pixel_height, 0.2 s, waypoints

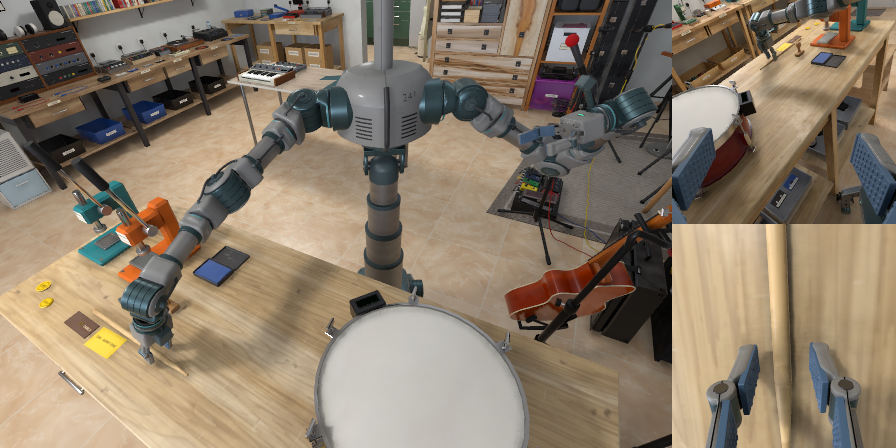R -503 741 465, -29 95 5, 51 12 85, 38. L 402 386 704, -96 24 -15, -9 24 97, 96. Base. Camera 770, -5 63 77, 100 8 0

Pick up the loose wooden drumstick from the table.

R157351019499500500501 L531144384500500500500 B500500500
